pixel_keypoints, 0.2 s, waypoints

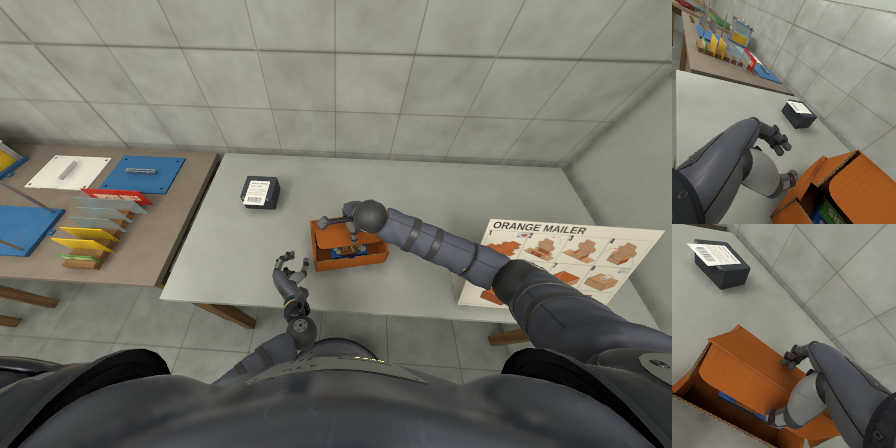R 46 14 727, 1 57 82, -15 -81 57, 70, tips 15 5 124, 24 90 125, 7 90 126, -10 40 66, -21 40 60. L -114 105 711, 32 -54 78, 94 30 -18, 29, tips 15 -25 124, 24 -69 125, 7 -69 125, -10 -40 63, -21 -39 59. Base. Head 0 58. Camera 767, 0 -53 -85

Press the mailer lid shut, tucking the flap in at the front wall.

R517486502517530527512498502t501504500i500500500m500499500r500500500l501500499 L434586512461548516449540510t500495500i499503500m499503499r500500502l500500500 B500500500
